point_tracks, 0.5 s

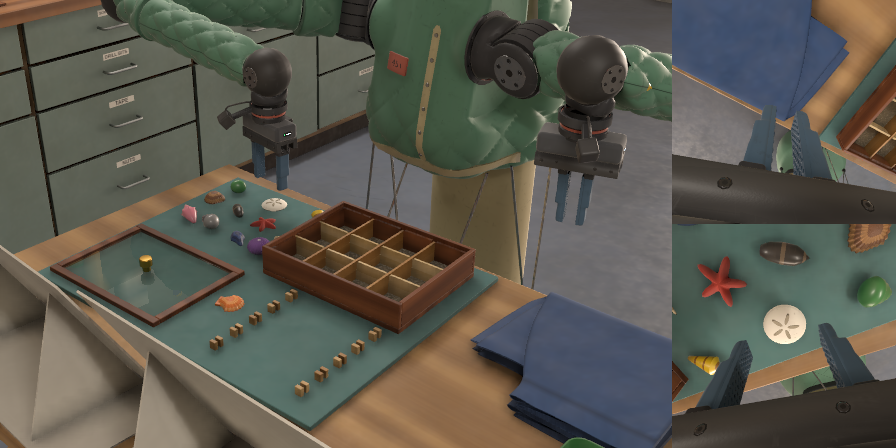R -124 -90 1740, 0 88 48, -64 -37 68, 62. L 328 -15 1269, 0 88 48, -92 -19 35, 16. Base. Camera 822, 0 -88 -48
0: (267.9, 117.2, 1.683)
1: (282.7, 183.3, 1.712)
2: (257.4, 168.9, 1.768)
10: (581.6, 132.5, 1.212)
11: (557.1, 209.8, 1.275)
12: (583.3, 214.8, 1.263)
base: (0.000, 0.000, 0.000)

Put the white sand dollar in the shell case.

0: (271.2, 141.7, 1.710)
1: (285.8, 206.3, 1.739)
2: (260.7, 191.4, 1.795)
